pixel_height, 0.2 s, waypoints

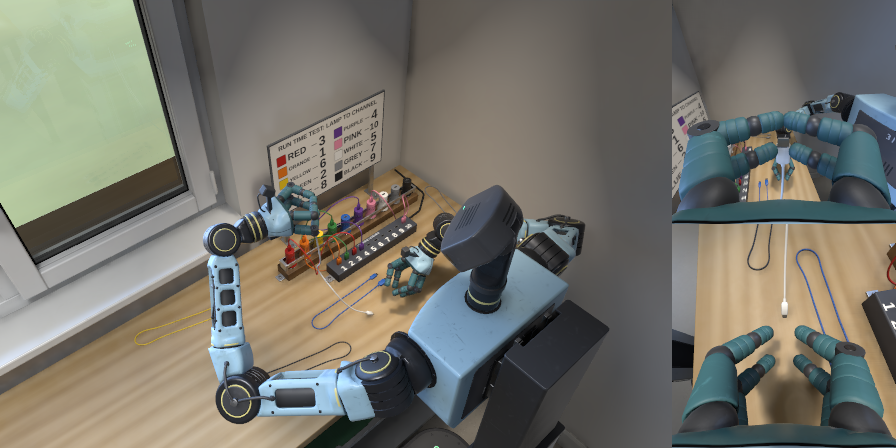R 148 1222 984, -59 73 -34, -50 0 87, 21, tips 19 -18 131, 19 19 131, -19 19 131, -19 -18 131. L -47 792 872, 86 0 50, 50 0 -86, 0, tips 19 6 108, 19 -7 108, -19 -14 109, -19 13 109. Base. Camera 1294, -1 70 71, 100 2 0

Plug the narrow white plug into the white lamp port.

R372299065515504479501t501500500i500500499m500499499r500500499 L319200501t500499500i500501499m500502499r500498499 B500500500
